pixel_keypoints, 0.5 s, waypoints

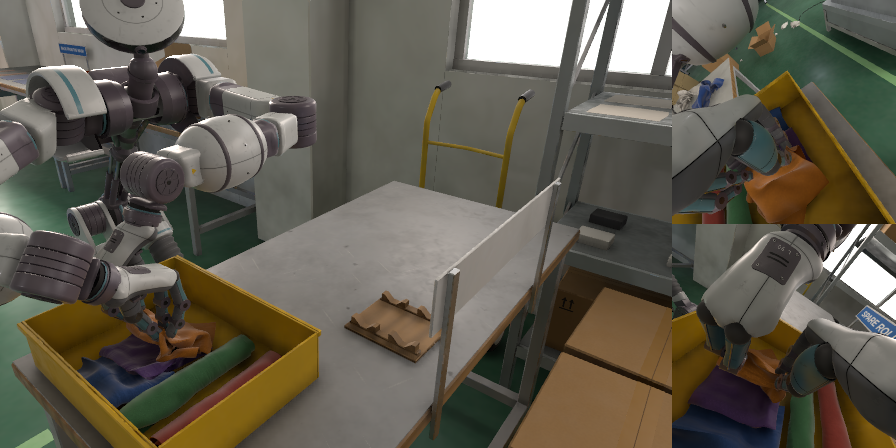R -307 181 856, 7 83 56, 62 -47 63, 0, tips 22 45 154, 30 64 155, 6 63 155. L -383 155 914, 13 84 52, 61 -48 62, 0, tips 21 -48 152, 28 -67 153, 6 -65 156. Base. Camera 1465, 1 -91 -42

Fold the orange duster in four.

R289611482305692483315682484t503532487i499478490m501490495 L256579484286650484277659484t504475489i500516493m501512494 B500500500
